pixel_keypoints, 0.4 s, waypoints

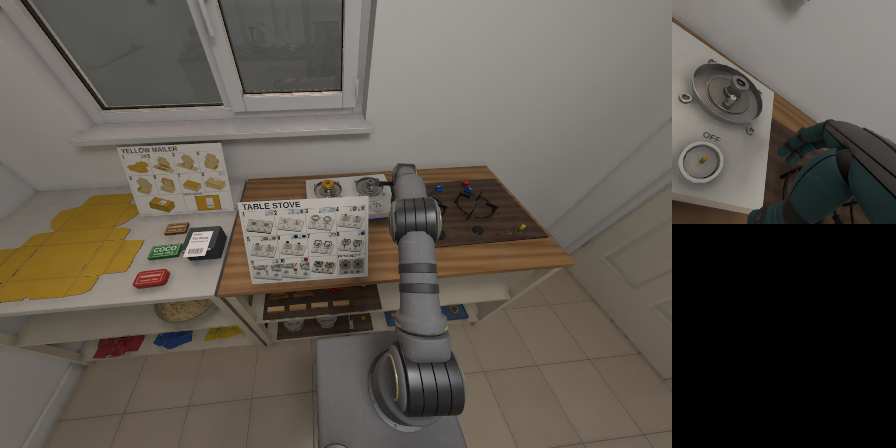R 233 -114 905, 1 64 77, 31 -73 61, 58, tips 13 4 105, 20 75 105, 5 75 105. Base. Head -6 49. Camera 755, 0 -66 -75

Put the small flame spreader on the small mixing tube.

R563420499t500500499i500500500m499500500 B429422501 E500500
